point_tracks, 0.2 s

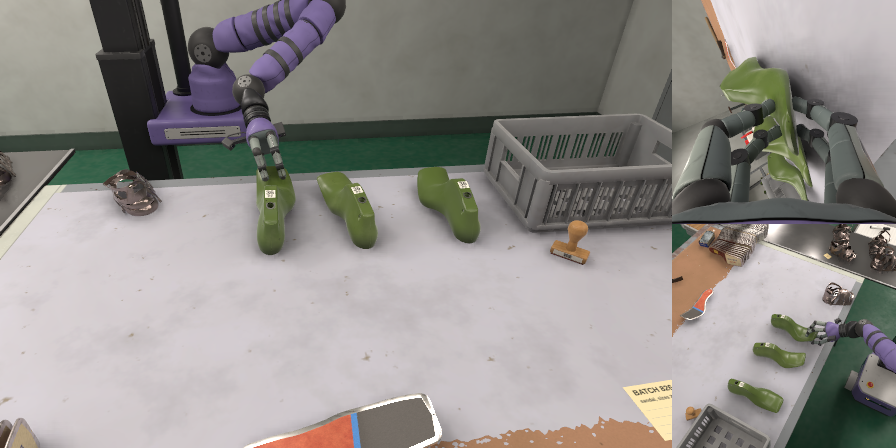R -133 -99 992, 30 87 -40, 5 40 92, 14, tips 18 -15 142, 18 15 147, -18 20 147, -18 -9 145. Camera 528, 0 -83 -56
0: (260.6, 133.7, 1.039)
1: (272.2, 173.6, 0.976)
2: (274.9, 181.2, 1.007)
3: (0.018, -0.015, 0.142)
4: (0.018, 0.015, 0.147)
5: (-0.018, 0.020, 0.147)
6: (-0.018, -0.009, 0.145)

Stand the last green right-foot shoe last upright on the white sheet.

0: (260.2, 136.9, 1.044)
1: (272.9, 179.1, 0.990)
2: (274.4, 183.4, 1.009)
3: (0.018, -0.003, 0.138)
4: (0.018, -0.022, 0.123)
5: (-0.018, -0.015, 0.128)
6: (-0.018, 0.027, 0.118)
